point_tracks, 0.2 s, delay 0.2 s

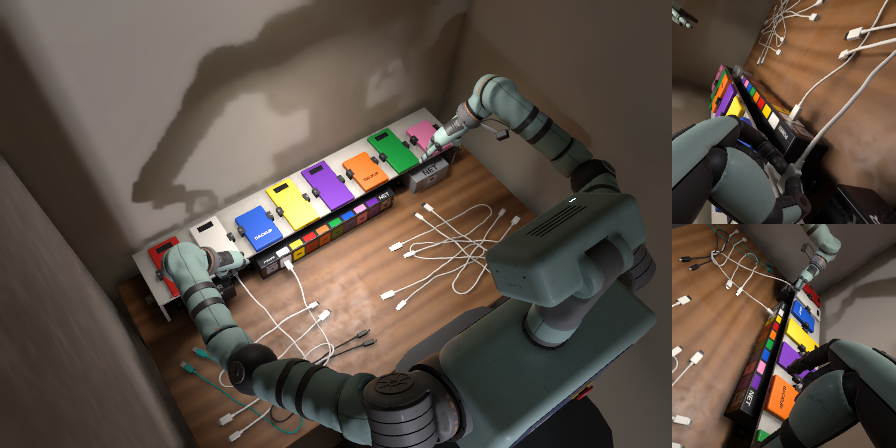R 251 -166 1336, -6 47 88, -94 27 -20, 61, tips 13 -11 103, 13 89 104, 5 37 62. L -246 112 1322, -12 35 93, -87 41 -26, 2, tips 18 -29 91, 15 -49 92, 6 -38 53. Base. Camera 2074, 2 -54 -84
0: (450.3, 123.6, 1.230)
1: (453.3, 150.8, 1.344)
2: (423.3, 158.9, 1.328)
3: (0.013, -0.011, 0.103)
4: (0.013, 0.089, 0.104)
5: (0.005, 0.037, 0.062)
10: (229.4, 254.9, 1.210)
11: (228.2, 271.7, 1.319)
12: (236.7, 267.7, 1.325)
13: (0.018, -0.029, 0.091)
14: (0.015, -0.049, 0.092)
15: (0.006, -0.038, 0.053)
base: (0.000, 0.000, 0.000)

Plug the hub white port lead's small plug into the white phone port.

0: (449.9, 123.5, 1.231)
1: (453.0, 150.7, 1.345)
2: (423.1, 158.8, 1.328)
3: (0.013, -0.010, 0.103)
4: (0.014, 0.089, 0.104)
5: (0.005, 0.037, 0.063)
10: (227.9, 253.8, 1.212)
11: (227.6, 270.4, 1.321)
12: (235.2, 266.8, 1.326)
13: (0.018, -0.050, 0.076)
14: (0.020, -0.028, 0.076)
